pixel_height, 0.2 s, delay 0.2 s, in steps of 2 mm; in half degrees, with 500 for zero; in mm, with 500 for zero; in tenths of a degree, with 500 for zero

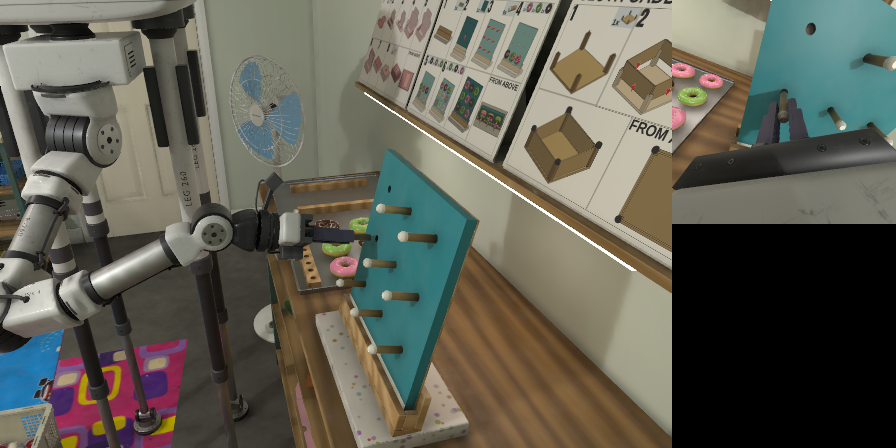R 7 399 763, 94 22 24, 33 -55 -77, 13. Base. Camera 1430, -1 44 90, 100 2 0

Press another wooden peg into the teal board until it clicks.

R348237515500500500487 B500500500
